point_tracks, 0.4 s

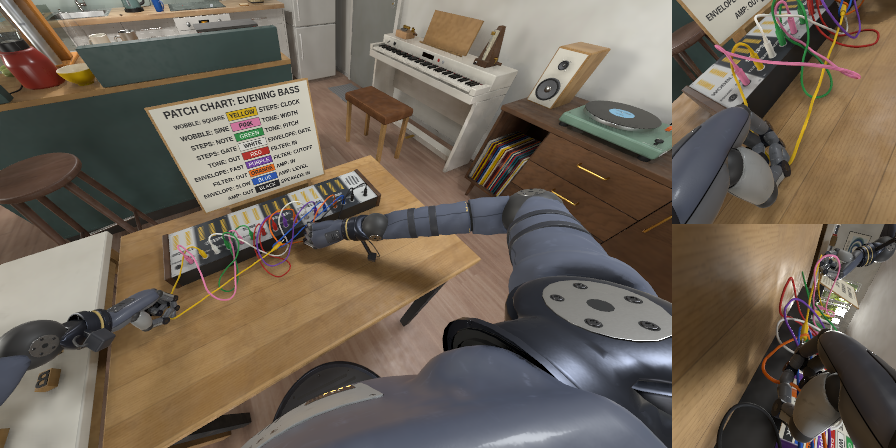R -80 22 704, -55 -25 80, -79 48 -39, 0, tips 18 39 105, 20 49 106, 7 45 63, -10 42 56, -22 42 51. L -403 232 559, 27 63 73, -12 77 -62, 0, tips 20 -55 95, 19 -49 108, 7 -45 62, -10 -43 56, -22 -42 51. Base. Camera 605, 0 -63 -78
0: (329.6, 242.2, 0.608)
1: (312.2, 228.5, 0.707)
2: (306.9, 231.7, 0.700)
3: (0.018, 0.039, 0.105)
4: (0.020, 0.049, 0.106)
5: (0.007, 0.045, 0.063)
6: (-0.010, 0.042, 0.056)
7: (-0.022, 0.042, 0.051)
10: (128.0, 297.5, 0.472)
11: (171.1, 320.3, 0.553)
12: (175.7, 312.0, 0.565)
13: (0.020, -0.055, 0.095)
14: (0.019, -0.049, 0.108)
15: (0.007, -0.045, 0.062)
16: (-0.010, -0.043, 0.056)
17: (-0.022, -0.042, 0.051)
base: (0.000, 0.000, 0.000)

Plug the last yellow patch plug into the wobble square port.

0: (340.6, 240.5, 0.603)
1: (321.4, 226.9, 0.703)
2: (316.2, 230.1, 0.695)
3: (0.020, 0.056, 0.094)
4: (0.023, 0.034, 0.094)
5: (0.007, 0.045, 0.064)
6: (-0.011, 0.043, 0.056)
10: (127.7, 297.7, 0.471)
11: (170.9, 320.4, 0.552)
12: (175.5, 312.1, 0.565)
13: (0.020, -0.056, 0.099)
14: (0.024, -0.032, 0.093)
15: (0.007, -0.045, 0.063)
16: (-0.011, -0.044, 0.055)
